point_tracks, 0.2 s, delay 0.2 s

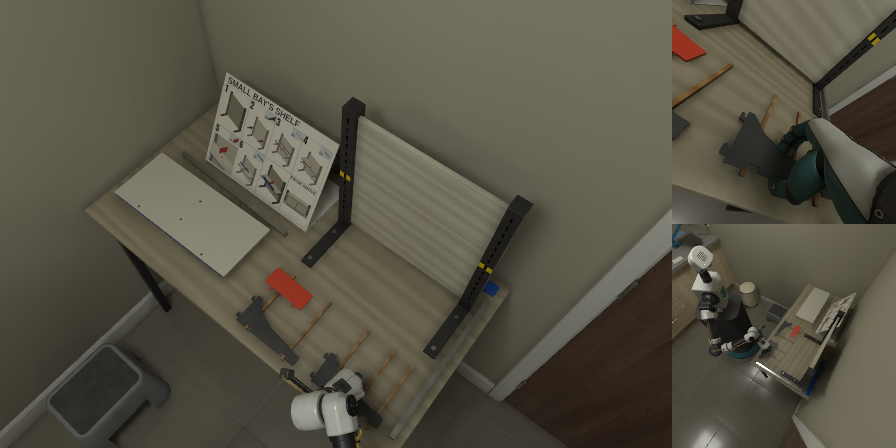R 15 411 1361, 2 49 87, 70 -63 34, 40, tips 15 16 124, 23 73 125, 6 69 125, -10 43 56, -22 42 50. Base. Camera 1410, 2 -52 -86
0: (340.8, 377.7, 1.256)
1: (332.7, 398.5, 1.351)
2: (349.7, 380.8, 1.371)
3: (0.015, 0.016, 0.124)
4: (0.023, 0.073, 0.125)
5: (0.006, 0.069, 0.125)
6: (-0.010, 0.043, 0.056)
7: (-0.022, 0.042, 0.050)
base: (0.000, 0.000, 0.000)

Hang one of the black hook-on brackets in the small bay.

0: (340.9, 374.7, 1.233)
1: (334.9, 393.7, 1.330)
2: (347.7, 380.4, 1.345)
3: (0.019, 0.049, 0.115)
4: (0.022, 0.056, 0.122)
5: (0.005, 0.054, 0.119)
